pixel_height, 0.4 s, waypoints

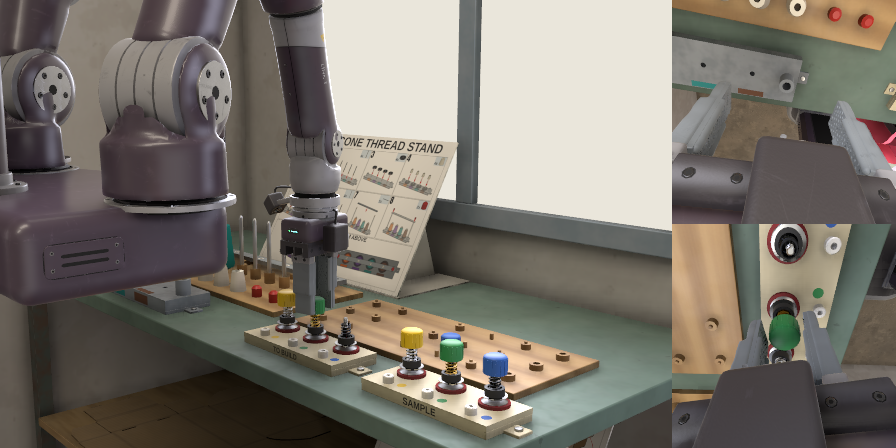R -31 313 1173, -1 100 0, -59 -1 -81, 36. L -232 195 1446, 0 100 0, 64 0 -76, 94. Base. Camera 385, 0 17 99, 100 1 0

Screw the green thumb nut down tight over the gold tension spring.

R314301071501388500500 L199192190500500500500 B500500500
